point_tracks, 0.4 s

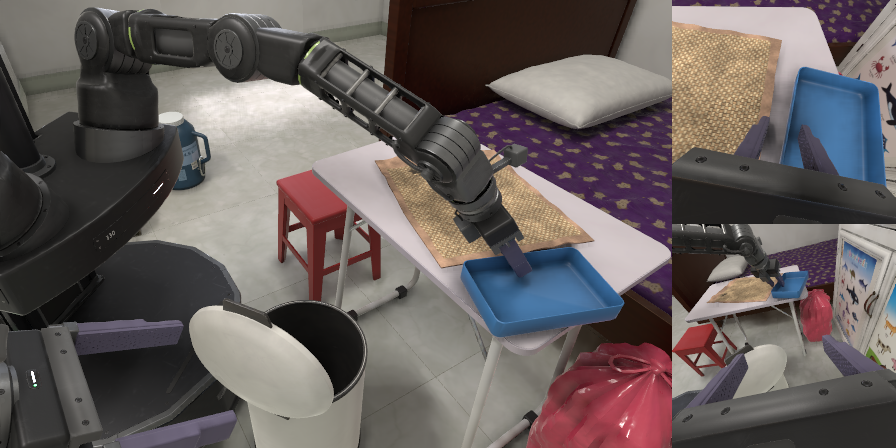R -135 141 425, 70 8 71, 59 51 -63, 110. L 290 54 750, 56 57 60, 19 61 -77, 44. Camera 1082, 1 -78 -62
0: (40.7, 400.5, 0.340)
1: (165.2, 329.1, 0.466)
2: (220.1, 430.4, 0.385)
10: (485.6, 213.1, 0.678)
11: (522.5, 269.4, 0.725)
12: (503.4, 243.1, 0.774)

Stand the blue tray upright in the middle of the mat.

0: (40.7, 400.3, 0.340)
1: (165.2, 329.1, 0.466)
2: (220.0, 430.4, 0.384)
10: (485.4, 213.0, 0.678)
11: (515.7, 259.9, 0.742)
12: (509.7, 251.6, 0.757)
